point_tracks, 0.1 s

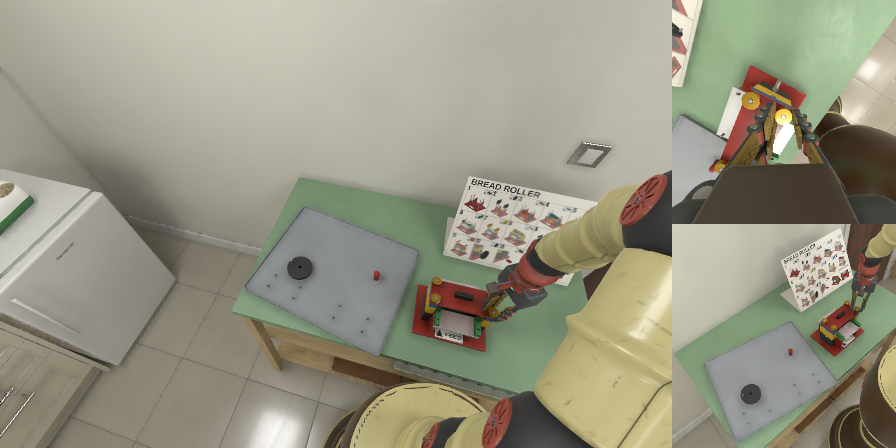R 434 236 839, 0 62 79, 25 76 -60, 25. Base. Camera 975, 0 -62 -79
0: (514.7, 290.0, 0.744)
1: (490.0, 302.1, 0.852)
2: (499.3, 317.5, 0.825)
base: (0.000, 0.000, 0.000)

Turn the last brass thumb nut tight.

0: (514.6, 290.3, 0.744)
1: (494.1, 306.4, 0.845)
2: (494.4, 313.2, 0.833)
